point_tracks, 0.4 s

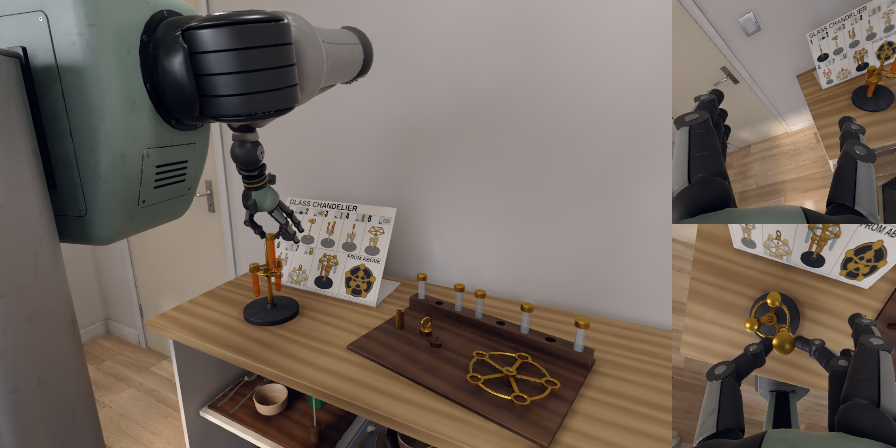R -174 25 1051, 13 81 57, 98 -1 -21, 22, tips 0 -21 145, 23 78 145, 0 19 146, -23 77 146. L -609 -123 1003, 50 15 85, 67 56 -49, 126, tips 0 76 145, 23 -74 147, 0 -74 147, -23 -74 147. Base. Camera 1345, -3 -96 -26
0: (258.1, 193.5, 0.982)
1: (261.5, 232.3, 1.055)
2: (276.4, 232.3, 1.047)
3: (0.000, -0.021, 0.145)
4: (0.023, 0.078, 0.145)
5: (0.000, 0.019, 0.146)
6: (-0.023, 0.077, 0.146)
10: (39.0, 161.0, 0.901)
11: (104.3, 189.4, 0.968)
12: (82.6, 160.2, 1.039)
13: (0.000, 0.076, 0.145)
14: (0.023, -0.074, 0.147)
15: (0.000, -0.074, 0.147)
16: (-0.023, -0.074, 0.147)
base: (0.000, 0.000, 0.000)

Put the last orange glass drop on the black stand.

0: (259.0, 201.3, 0.988)
1: (264.9, 239.4, 1.059)
2: (274.6, 239.4, 1.054)
3: (0.000, -0.011, 0.141)
5: (0.000, 0.005, 0.141)
6: (-0.023, 0.078, 0.145)
10: (38.9, 161.1, 0.901)
11: (104.2, 189.4, 0.968)
12: (82.5, 160.2, 1.039)
